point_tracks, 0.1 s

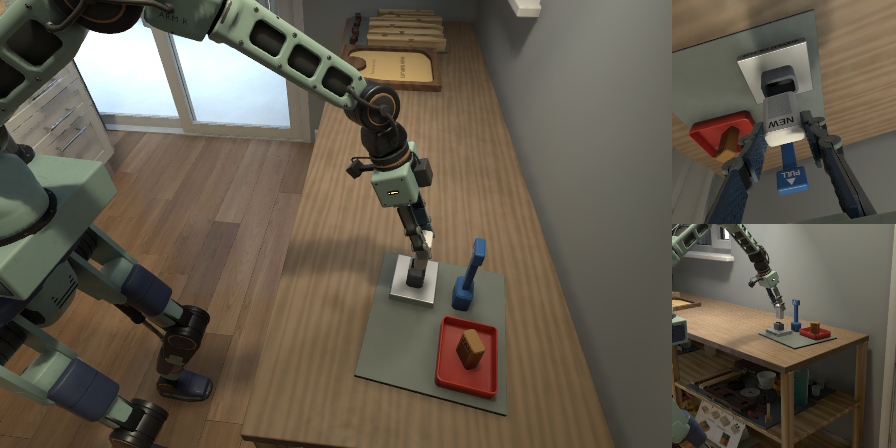R 163 28 749, 40 72 56, 27 -68 68, 43. Camera 707, -1 -70 -71
0: (403.2, 188.4, 0.681)
1: (420.9, 250.5, 0.728)
2: (424.9, 226.6, 0.770)

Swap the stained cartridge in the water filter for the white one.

0: (402.8, 192.3, 0.690)
1: (420.8, 252.2, 0.738)
2: (424.4, 230.4, 0.777)
